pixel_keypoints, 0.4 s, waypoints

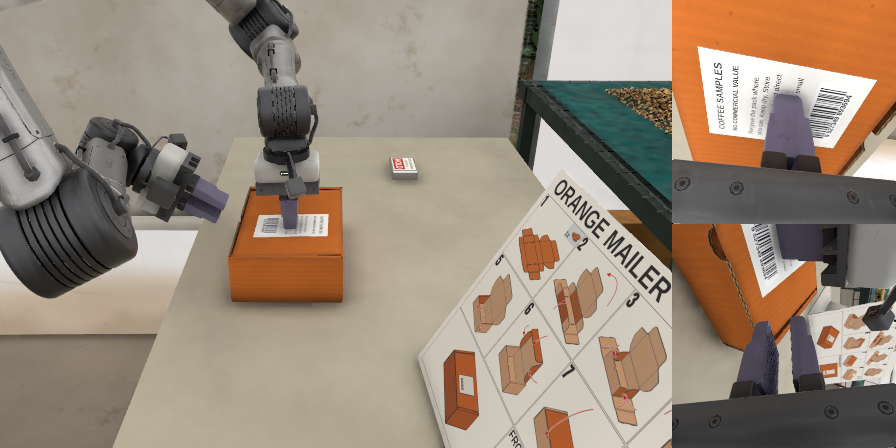R -179 -27 948, 86 45 23, 51 -77 -39, 14. L -72 -10 1009, 2 89 45, -100 2 1, 0. Base. Camera 539, 1 -89 -46

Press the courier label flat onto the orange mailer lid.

R290450393369527396379497395 L426379498425487498440487498 B500500500
